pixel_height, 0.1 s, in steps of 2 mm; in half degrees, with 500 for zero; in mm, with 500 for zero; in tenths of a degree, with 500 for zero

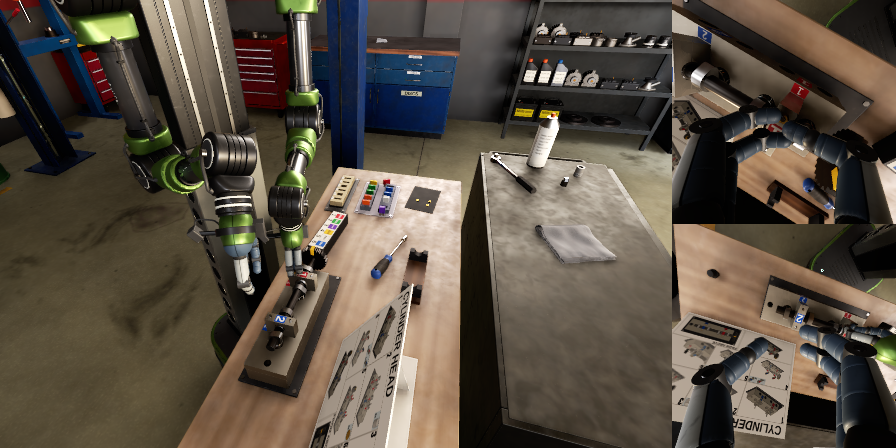R -178 489 461, 0 100 0, -14 0 99, 35, tips 0 -27 146, 12 25 147, -12 25 147. L -126 681 657, 2 96 -27, -9 27 96, 0, tips 0 7 127, 12 -11 133, -12 1 126. Base. Camera 1599, -2 62 79, 100 2 0

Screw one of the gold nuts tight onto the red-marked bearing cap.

R249276555500500500501t500500500i500500500m500500500 L294272460501575499500t500483488i500521486m500505496 B500500500
